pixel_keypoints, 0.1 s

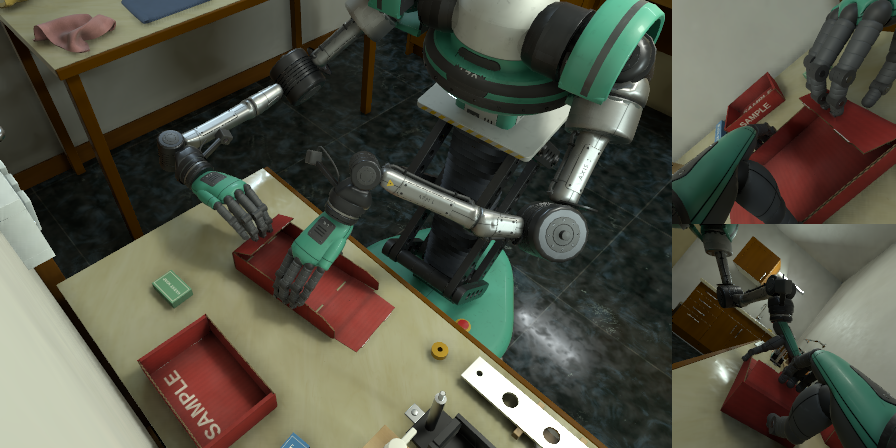R -145 8 970, 49 83 28, 58 -7 -81, 43, tips 15 17 124, 21 75 125, 4 76 125, -12 77 122, -27 79 109. L -46 89 936, -3 67 74, 72 -50 48, 96, tips 15 21 118, 21 -117 117, 4 -113 123, -13 -110 120, -28 -107 100. Base. Camera 794, 1 -66 -75

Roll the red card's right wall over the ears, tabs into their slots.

R392430491416512499431514508t500507499i500496499m500499500r500498500l500498500 L472514504497552504449606506t498489504i500505503m501509502r500506502l500499500 B500500500
